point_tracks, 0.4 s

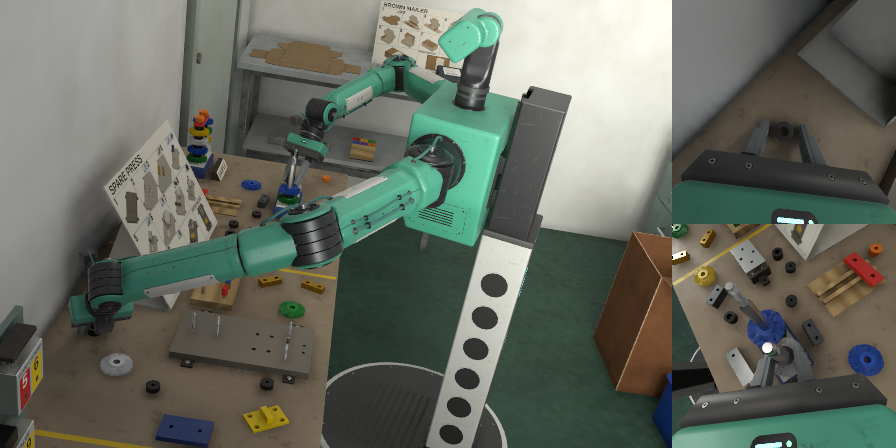R -122 -124 2143, -39 91 -10, -87 -33 36, 27. L -482 203 1542, -38 45 81, 88 -9 46, 42. Base. Camera 1771, 15 -88 -46
0: (308.0, 139.2, 2.155)
1: (298.1, 180.8, 2.135)
2: (283.8, 175.6, 2.151)
10: (101.5, 302.5, 1.445)
11: (109.3, 322.3, 1.556)
12: (77.6, 327.1, 1.528)
base: (0.000, 0.000, 0.000)

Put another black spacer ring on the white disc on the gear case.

0: (307.9, 139.4, 2.155)
1: (304.1, 183.4, 2.128)
2: (277.7, 173.6, 2.159)
10: (101.4, 302.9, 1.445)
11: (99.1, 324.2, 1.547)
12: (87.9, 325.9, 1.537)
